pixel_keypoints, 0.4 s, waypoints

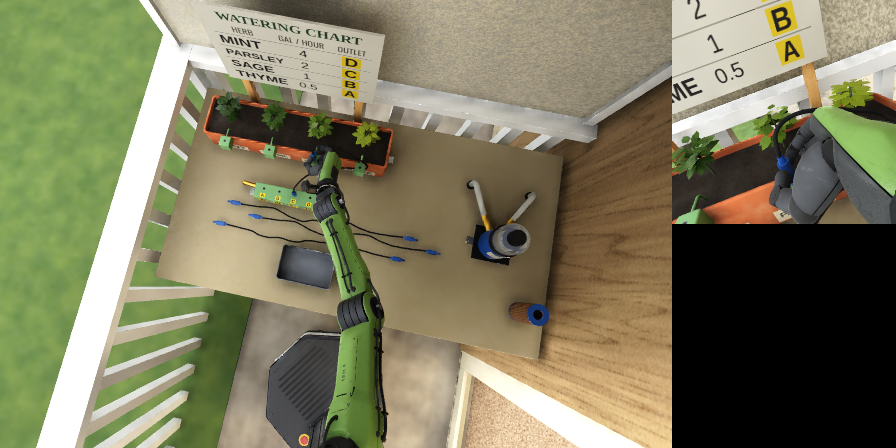R -72 -203 1151, -59 -40 71, 65 -76 11, 1, tips 19 35 106, 18 58 107, 7 45 62, -10 44 55. Base. Camera 1234, -1 -16 -99

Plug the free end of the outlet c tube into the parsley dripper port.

R498414493474399494476394493t500515492i503485491m500500501r500500500 B500500500
